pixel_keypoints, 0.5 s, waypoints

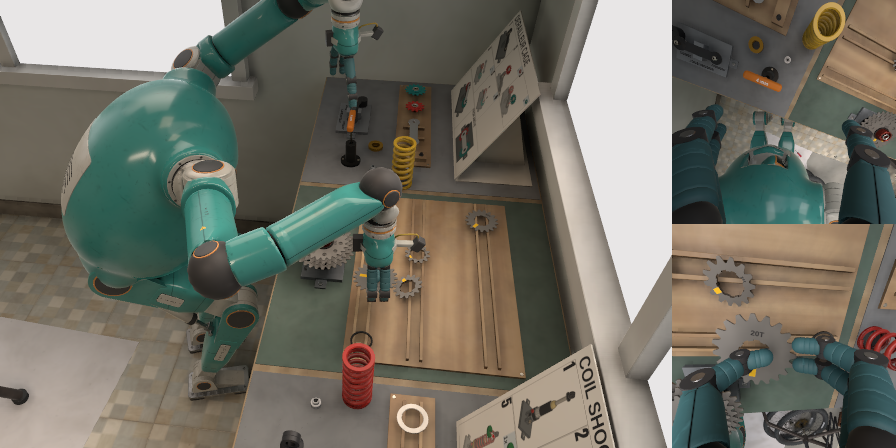R 78 125 1135, 1 78 62, -1 62 -78, 18, tips 0 -20 130, 12 16 130, -12 16 131. L 20 -314 1336, 0 72 70, 22 68 -70, 126, tips 0 75 145, 12 -74 147, -12 -74 147. Base. Camera 958, 0 -72 -70

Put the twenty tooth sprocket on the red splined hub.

R499458544500529531501540540t500507496i500494498m500493497 L508217500516317500501268500 B499500500
